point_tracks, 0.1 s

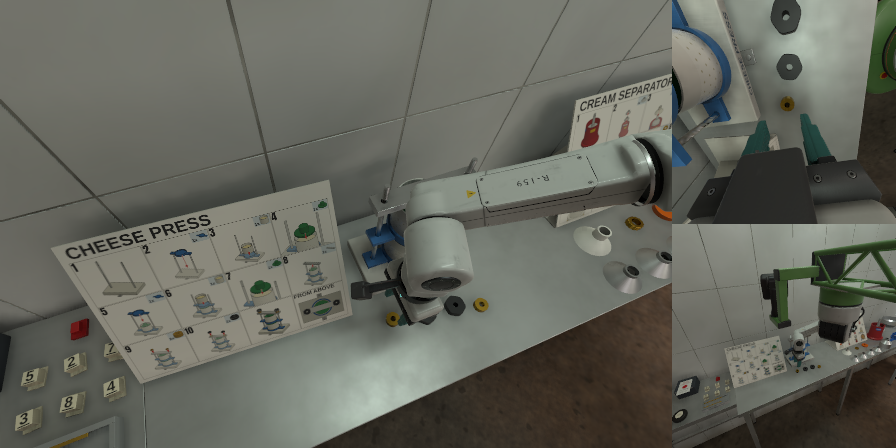R 117 150 590, -3 49 87, 35 82 -45, 46. Base. Camera 667, 0 -56 -83
0: (414.9, 283.2, 0.485)
1: (390.9, 287.9, 0.605)
2: (406.5, 321.3, 0.576)
base: (0.000, 0.000, 0.000)

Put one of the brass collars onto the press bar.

0: (412.8, 287.2, 0.499)
1: (389.7, 291.0, 0.618)
2: (404.9, 323.8, 0.589)
